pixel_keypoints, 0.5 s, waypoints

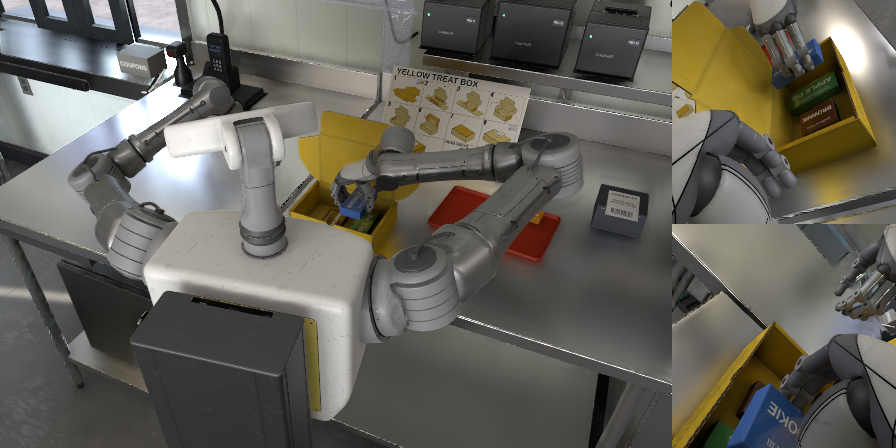R 47 -48 1447, 9 68 73, -90 -26 35, 53, tips 13 15 134, 25 84 135, 7 84 135, -12 84 131. L -197 -158 1534, 3 73 69, -100 -5 8, 37, tips 14 -24 134, 25 -77 135, 7 -78 135, -11 -78 131. Base. Camera 973, -1 -78 -62

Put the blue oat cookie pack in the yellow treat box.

R516448536530503536510494532t498512499i499494499m500497500r501497500 L420354500417410500435411501t500500500i500499500m500499500r500499500 B500500500
